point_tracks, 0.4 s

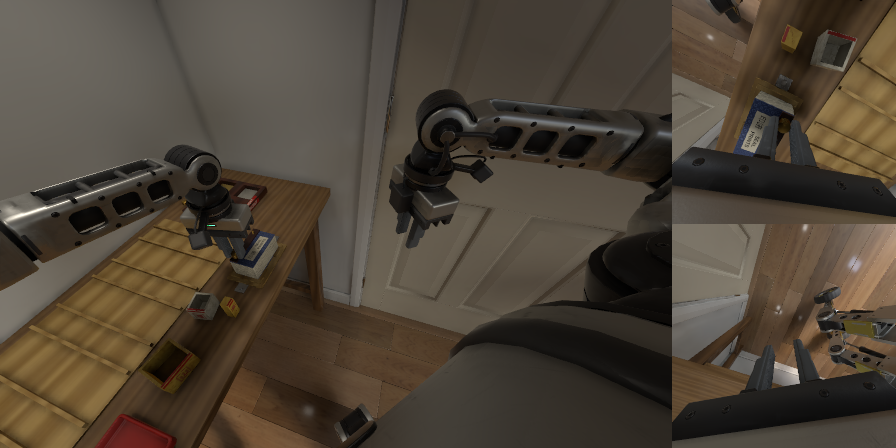R 133 19 448, 0 71 71, 31 67 -67, 27. L -220 60 520, 0 70 71, -100 -5 6, 17. Base. Head -31 45. Camera 486, 0 -71 -71
0: (423.1, 179.8, 0.363)
1: (399.9, 224.8, 0.464)
2: (413.0, 242.6, 0.432)
10: (213.5, 209.6, 0.435)
11: (225.3, 250.2, 0.521)
12: (241.8, 251.2, 0.519)
base: (0.000, 0.000, 0.000)
head: (-0.542, 0.787)

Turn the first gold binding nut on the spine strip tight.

0: (422.9, 179.8, 0.363)
1: (399.8, 224.8, 0.464)
2: (412.9, 242.6, 0.432)
10: (212.3, 209.6, 0.435)
11: (226.8, 249.1, 0.524)
12: (238.4, 252.3, 0.517)
